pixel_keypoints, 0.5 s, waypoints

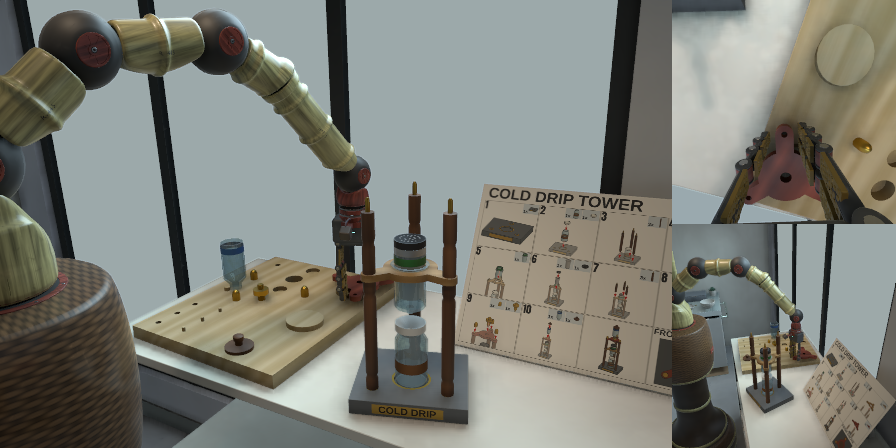R 46 154 1340, 4 96 29, -98 -2 20, 45. Base. Camera 1403, -4 -96 -29

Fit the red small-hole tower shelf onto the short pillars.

R517525500525597502511597498 B500500500
